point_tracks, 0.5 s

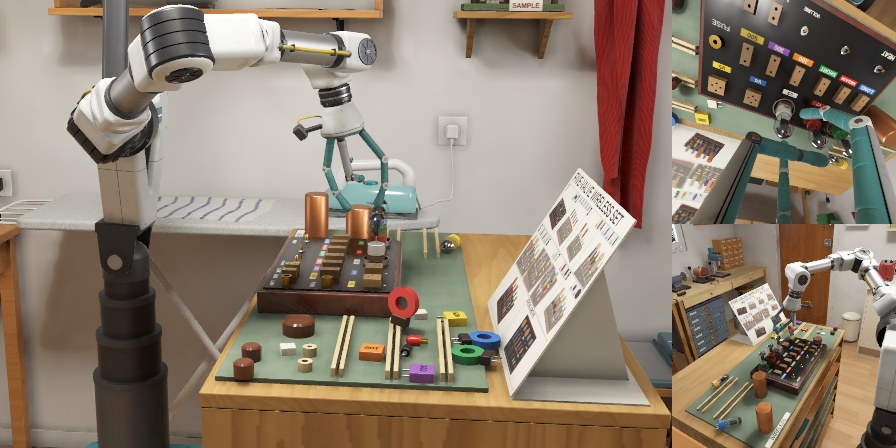R 47 -34 1685, 22 93 30, 20 -34 92, 67, tips 0 53 155, 29 16 199, -29 16 200. Base. Camera 527, 1 -97 -23
0: (345.9, 145.1, 1.650)
1: (355.5, 212.7, 1.646)
2: (363.6, 198.0, 1.725)
3: (0.000, 0.053, 0.155)
4: (0.029, 0.016, 0.199)
5: (-0.029, 0.016, 0.200)
base: (0.000, 0.000, 0.000)

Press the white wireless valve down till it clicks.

0: (344.7, 151.9, 1.654)
1: (354.3, 219.3, 1.649)
2: (362.5, 204.3, 1.729)
3: (0.000, 0.054, 0.155)
